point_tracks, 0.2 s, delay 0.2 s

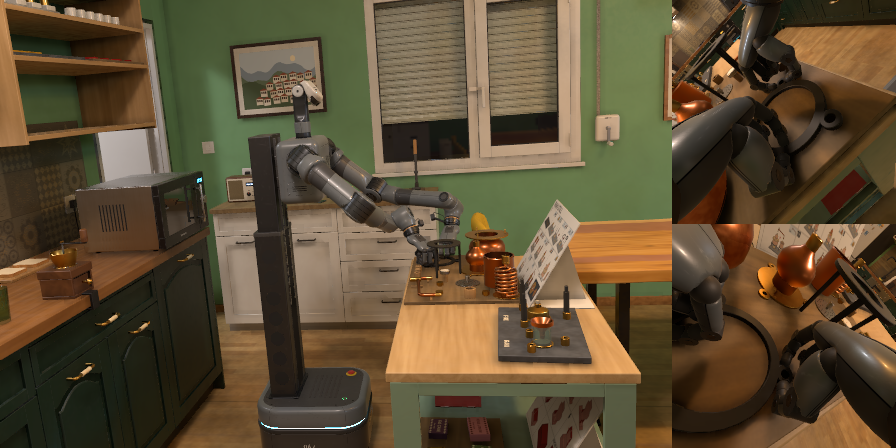R 355 169 2439, 8 98 20, 57 12 -81, 9, tips 16 27 108, 25 63 109, 6 44 68, -13 40 60. L 448 141 2541, 9 98 19, 37 -21 91, 1, tips 16 -33 107, 25 -56 109, 6 -44 69, -13 -40 61. Base. Camera 1464, -8 -98 -20
0: (424.6, 236.4, 2.415)
1: (423.6, 265.8, 2.451)
2: (428.8, 267.1, 2.427)
3: (0.016, 0.027, 0.108)
4: (0.025, 0.063, 0.109)
5: (0.006, 0.044, 0.068)
6: (-0.013, 0.040, 0.060)
10: (443.9, 228.8, 2.518)
11: (446.0, 257.0, 2.551)
12: (444.9, 258.3, 2.532)
13: (0.016, -0.033, 0.107)
14: (0.025, -0.056, 0.109)
15: (0.006, -0.044, 0.069)
16: (-0.013, -0.040, 0.061)
base: (0.000, 0.000, 0.000)

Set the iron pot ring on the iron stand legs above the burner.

0: (424.7, 236.0, 2.414)
1: (424.3, 265.6, 2.446)
2: (427.9, 266.5, 2.429)
3: (0.019, 0.043, 0.101)
4: (0.024, 0.047, 0.101)
5: (0.006, 0.044, 0.065)
6: (-0.013, 0.041, 0.057)
10: (444.1, 228.1, 2.517)
11: (446.2, 256.4, 2.549)
12: (445.2, 257.6, 2.531)
13: (0.020, -0.048, 0.100)
14: (0.024, -0.041, 0.100)
15: (0.006, -0.044, 0.065)
16: (-0.013, -0.041, 0.057)
